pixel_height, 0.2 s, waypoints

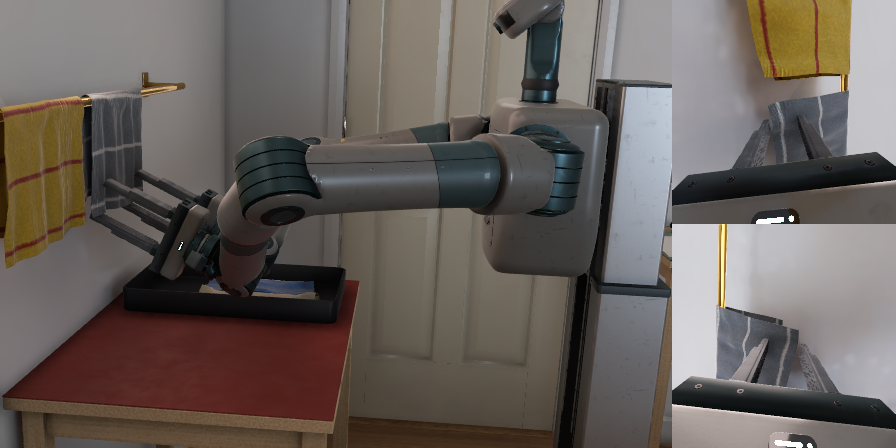R -369 279 1407, -90 -42 11, -42 91 5, 56. L -382 268 1254, -90 -42 9, 42 -91 -5, 51. Base. Camera 539, 1 23 97, 100 -3 0

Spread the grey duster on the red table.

R133186267500499500491 L101196278499500500495 B500500500
